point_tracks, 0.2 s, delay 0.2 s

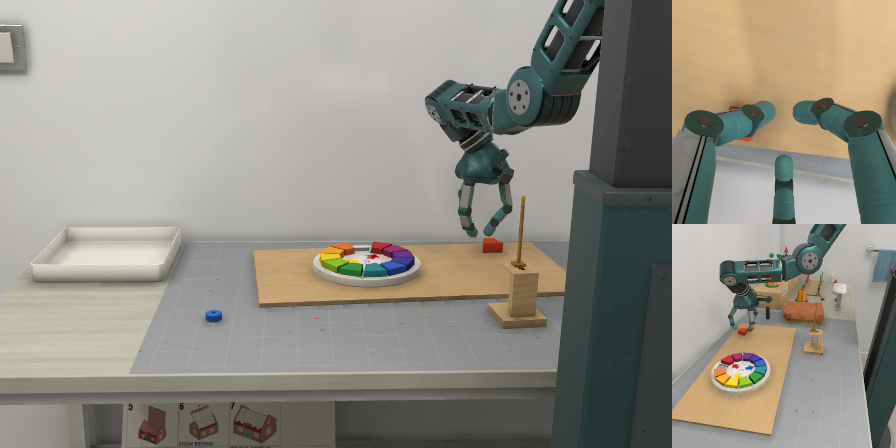R 268 7 1540, -2 96 28, -98 -8 20, 41, tips 0 -17 153, 15 9 152, -45 26 153. Base. Camera 497, 1 -96 -28
0: (481.8, 163.9, 1.507)
1: (494.1, 227.8, 1.534)
2: (461.1, 225.3, 1.546)
3: (0.000, -0.017, 0.153)
4: (0.015, 0.009, 0.152)
5: (-0.045, 0.026, 0.153)
base: (0.000, 0.000, 0.000)

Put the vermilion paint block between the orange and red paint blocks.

0: (497.1, 166.6, 1.537)
1: (508.9, 230.1, 1.558)
2: (477.7, 226.0, 1.583)
